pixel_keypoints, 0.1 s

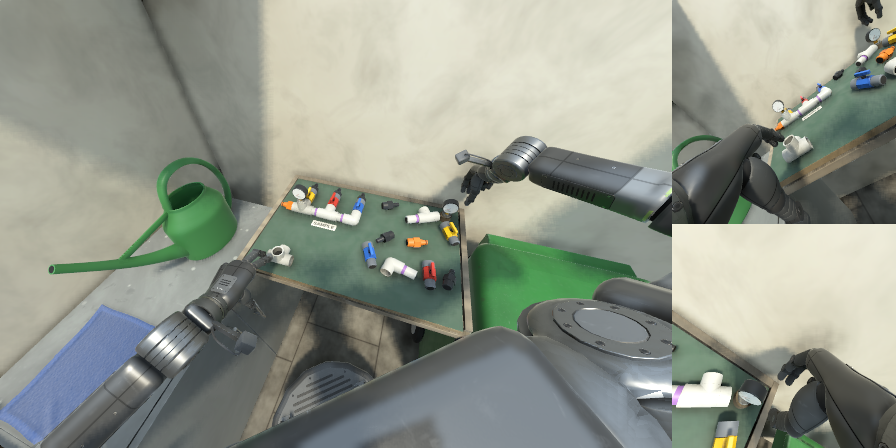R 402 -88 685, 0 65 76, 30 -72 62, 41, tips 15 19 124, 24 75 125, 6 75 125, -10 41 66, -21 39 60. L -190 140 553, 10 28 96, -22 94 -25, 96, tips 15 12 123, 23 -106 124, 6 -106 125, -10 -40 66, -22 -39 60. Base. Head -20 49. Camera 599, 0 -65 -76

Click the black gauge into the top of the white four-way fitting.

R647405502629468498627445506t500499500i500500500m500500500r500500500l499500500 L397580500t500500500i499500500m500500500r500500500l500500500 B500500500
